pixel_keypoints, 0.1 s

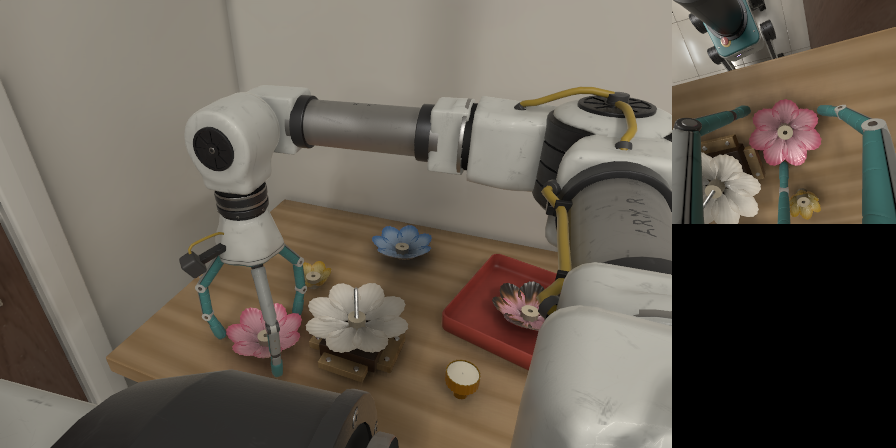R -99 155 647, 4 85 52, -36 -47 80, 115, tips 0 -64 200, 55 32 200, -55 32 200. Camera 487, -4 -85 -52

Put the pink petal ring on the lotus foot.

R418563502442721499418620504t500500500i500500500m500500500
